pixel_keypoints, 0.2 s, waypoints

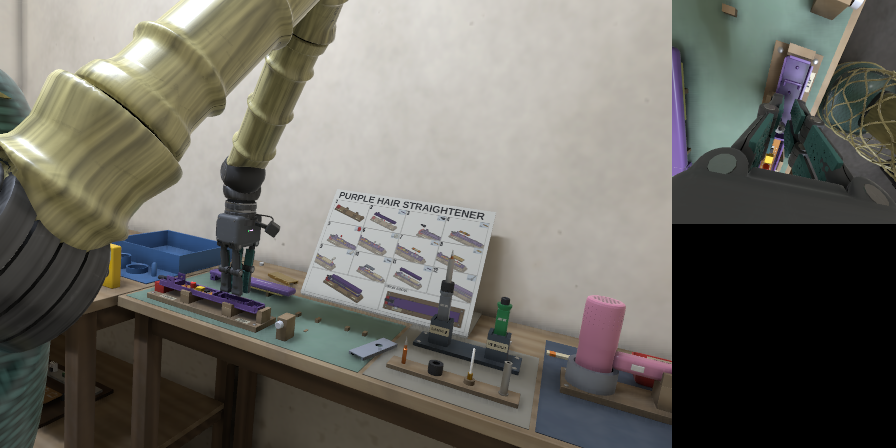R -208 124 947, -10 98 15, -46 9 -89, 12. Base. Camera 368, 10 -98 -16

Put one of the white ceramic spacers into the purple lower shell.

R403503499404585497395589502 B500500500
